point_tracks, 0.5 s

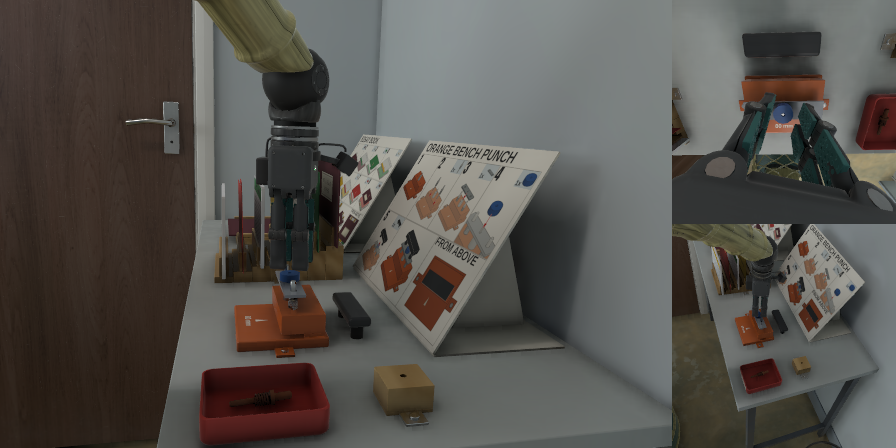R -61 39 721, -4 98 19, -10 19 -98, 33. Camera 287, 3 -98 -18
0: (293.2, 164.7, 0.698)
1: (294.6, 247.1, 0.747)
2: (287.7, 256.2, 0.695)

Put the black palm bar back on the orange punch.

0: (323.7, 155.8, 0.707)
1: (338.2, 238.3, 0.756)
2: (303.2, 245.9, 0.702)
